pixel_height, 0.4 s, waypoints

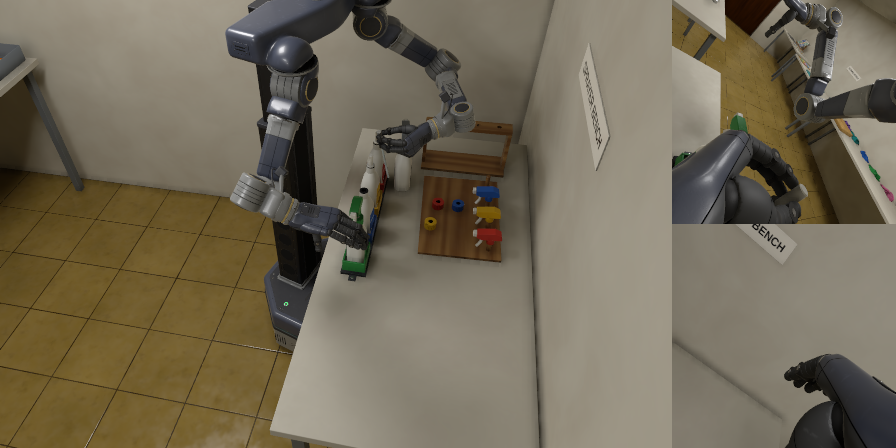R -12 919 860, 41 91 -7, 89 -42 -16, 96, tips 15 -12 123, 21 106 124, 4 106 125, -13 107 122, -28 104 102. L 110 958 1311, -92 14 36, 33 -20 92, 9, tips 15 -33 125, 24 -58 126, 6 -58 126, -10 -42 56, -22 -42 51. Base. Camera 1331, -2 71 71, 100 3 0

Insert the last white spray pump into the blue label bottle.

R340242411500500500500r500500500 L369137388490515521491t501491497i499505498m499504498r500501501l500500500 B500500500
